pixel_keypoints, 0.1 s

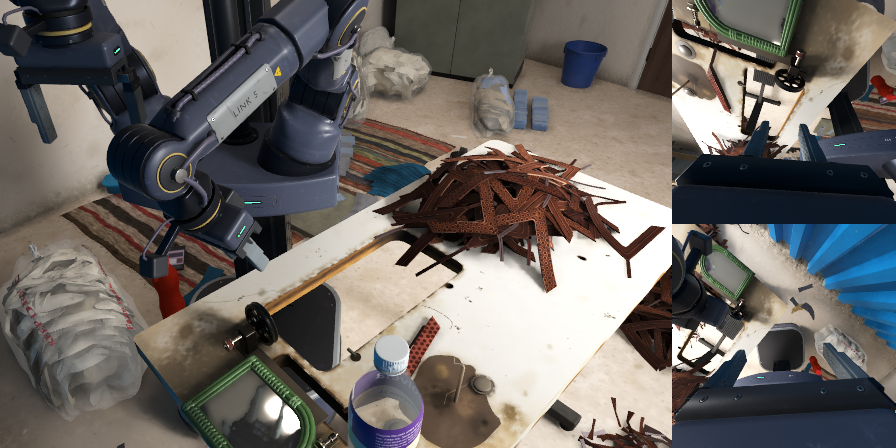R -310 -117 664, -1 80 60, -100 -3 3, 110. L -126 44 726, 30 49 82, -83 -29 48, 42. Camera 1422, 0 -80 -60

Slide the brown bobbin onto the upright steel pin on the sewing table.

R231222500 L338540504376578506405604502
